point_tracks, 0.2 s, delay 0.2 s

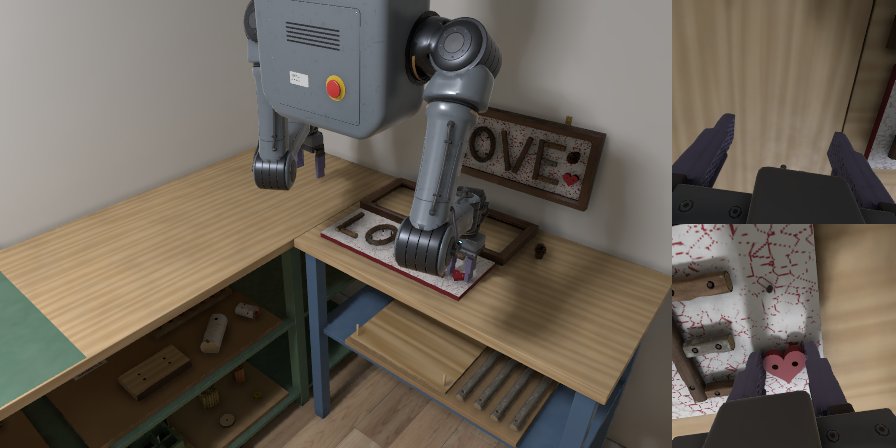R 320 124 1388, 2 85 52, 76 33 -56, 41. L -84 -178 1717, 2 85 52, 66 38 -65, 94. Base. Camera 869, -2 -85 -52
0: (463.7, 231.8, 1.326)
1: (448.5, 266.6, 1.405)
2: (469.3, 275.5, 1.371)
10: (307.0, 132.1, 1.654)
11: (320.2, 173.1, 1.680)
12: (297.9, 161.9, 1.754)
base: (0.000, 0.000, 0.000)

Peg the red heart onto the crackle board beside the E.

0: (463.4, 233.5, 1.328)
1: (449.9, 268.8, 1.405)
2: (467.3, 276.2, 1.377)
10: (307.0, 132.1, 1.654)
11: (320.2, 173.1, 1.680)
12: (297.8, 161.9, 1.754)
